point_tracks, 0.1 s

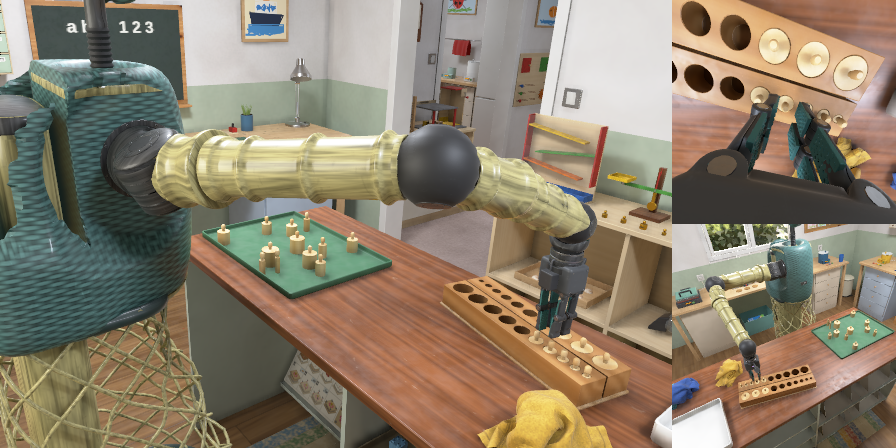R 462 213 1177, -3 94 34, 43 32 -85, 24. Base. Camera 727, 3 -93 -36
0: (562.2, 271.7, 1.136)
1: (545.0, 318.3, 1.196)
2: (560.7, 328.1, 1.159)
base: (0.000, 0.000, 0.000)

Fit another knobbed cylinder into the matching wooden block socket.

0: (553.7, 260.0, 1.146)
1: (536.9, 306.8, 1.206)
2: (552.3, 316.1, 1.169)
